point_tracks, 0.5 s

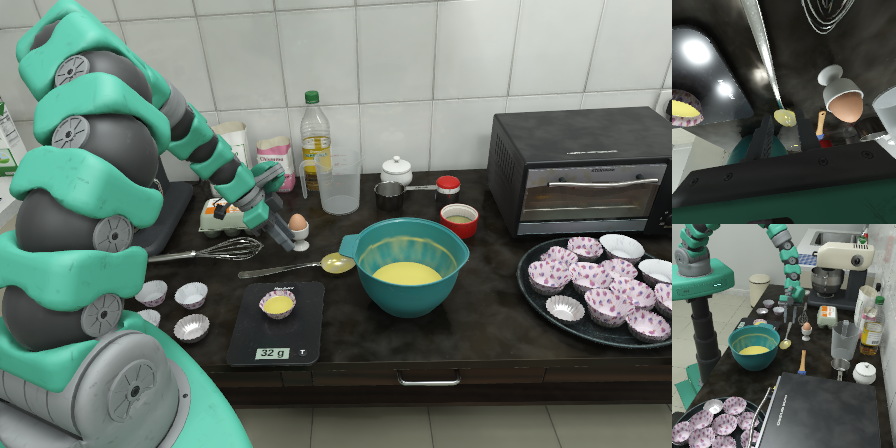R -104 34 1051, 56 67 49, -6 -55 83, 31. Camera 698, -6 -83 -56
0: (252.1, 200.4, 0.993)
1: (287.1, 245.7, 1.030)
2: (287.6, 232.2, 1.072)

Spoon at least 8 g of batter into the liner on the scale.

0: (252.2, 224.2, 0.995)
1: (287.5, 263.0, 1.052)
2: (287.2, 247.0, 1.086)
